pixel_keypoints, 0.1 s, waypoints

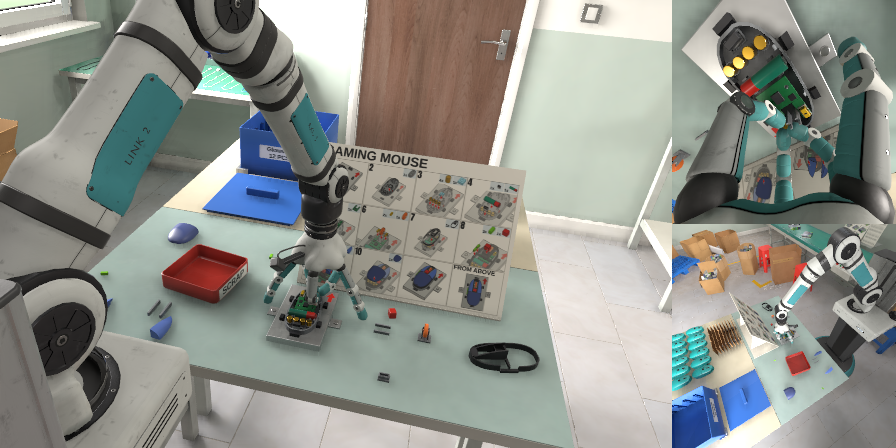R -37 143 1015, -6 86 50, 19 -48 86, 8, tips 0 -11 132, 90 -29 145, 7 10 132, -8 10 133, -95 -31 143. Base. Camera 659, 7 -86 -50

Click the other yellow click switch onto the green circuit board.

R482530501477614498482600503t500499501i500500499m501501500r499501500l500500500 B500500500
